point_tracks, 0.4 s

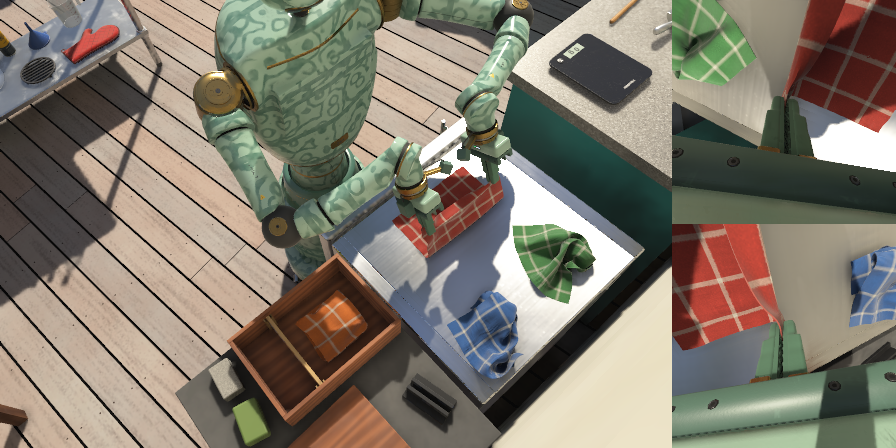R 215 10 1205, 37 70 61, 52 39 -76, 2. L 377 -113 1254, 35 71 62, -54 -39 75, 3. Base. Camera 1177, -10 -48 -87
0: (413.2, 189.1, 1.132)
1: (424.6, 225.5, 1.214)
2: (430.8, 229.3, 1.197)
10: (482.8, 135.7, 1.180)
11: (488.0, 174.6, 1.262)
12: (495.1, 177.6, 1.245)
base: (0.000, 0.000, 0.000)

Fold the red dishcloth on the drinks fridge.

0: (401.6, 183.0, 1.166)
1: (417.4, 221.5, 1.236)
2: (422.7, 224.1, 1.219)
10: (469.2, 131.8, 1.214)
11: (479.4, 171.8, 1.286)
12: (486.3, 173.9, 1.267)
